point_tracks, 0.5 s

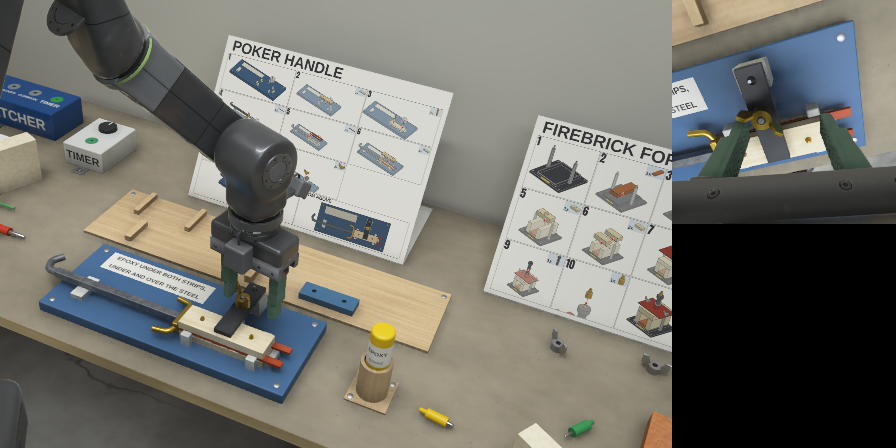R -116 102 1012, -10 81 58, 85 38 -38, 64. Base. Camera 772, 10 -80 -59
0: (254.2, 227.2, 0.941)
1: (227.1, 284.6, 1.027)
2: (276.1, 309.9, 0.996)
base: (0.000, 0.000, 0.000)

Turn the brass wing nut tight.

0: (268.7, 212.7, 0.973)
1: (236.8, 274.2, 1.049)
2: (293.1, 288.3, 1.037)
